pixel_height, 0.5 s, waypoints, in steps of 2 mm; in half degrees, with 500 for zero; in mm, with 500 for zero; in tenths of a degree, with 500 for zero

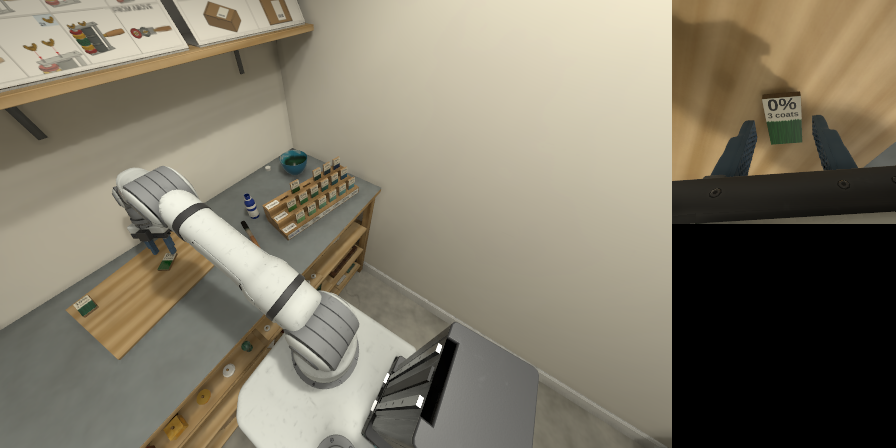R -619 678 448, 0 97 -26, 100 0 3, 52. Base. Camera 1574, 0 76 65, 100 0 0

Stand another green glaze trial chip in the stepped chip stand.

R168254432500500500500 B500500500
